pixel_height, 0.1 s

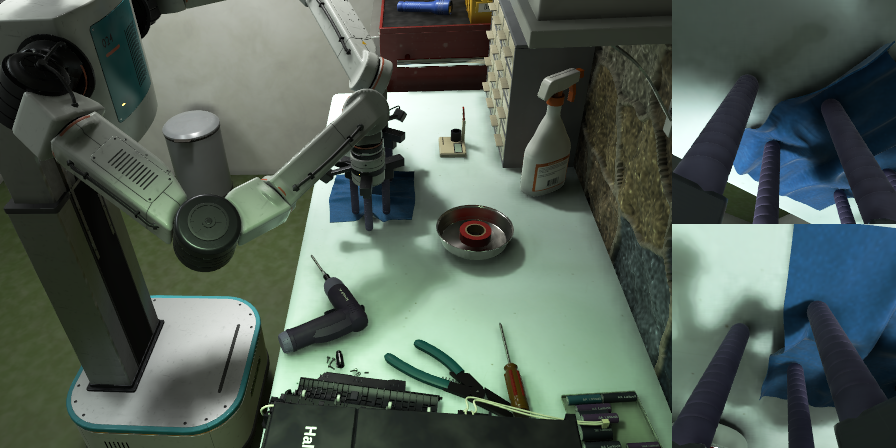R 16 795 1065, 0 100 0, -81 0 59, 60. L 33 795 1232, 0 100 -1, 81 0 -59, 65. Camera 808, -4 61 79, 100 7 0

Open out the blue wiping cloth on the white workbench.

R370214011500500500496 L374173010500500500490
